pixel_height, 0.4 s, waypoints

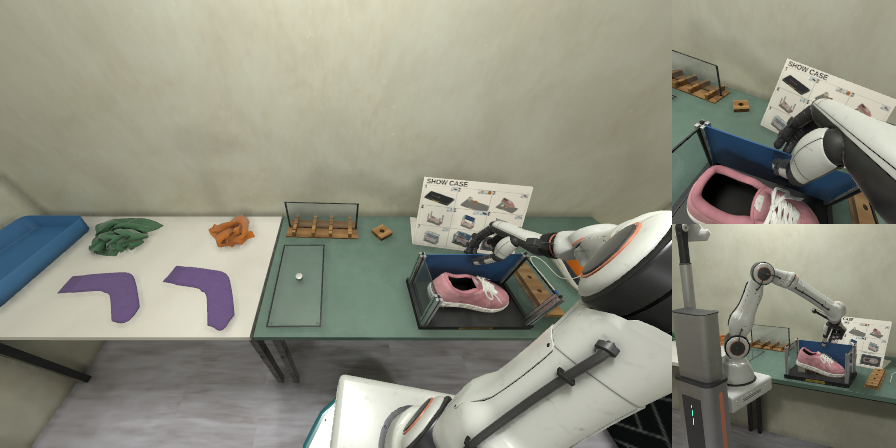R 461 583 475, -36 93 9, 5 -8 100, 17, tips 21 48 177, 34 86 178, 9 86 178, -14 57 94, -30 56 84. Base. Camera 763, 0 68 73, 100 0 0

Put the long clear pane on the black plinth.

R470244218499501499501t500500500i500500500m500501500r500501499l501500500 B500500500
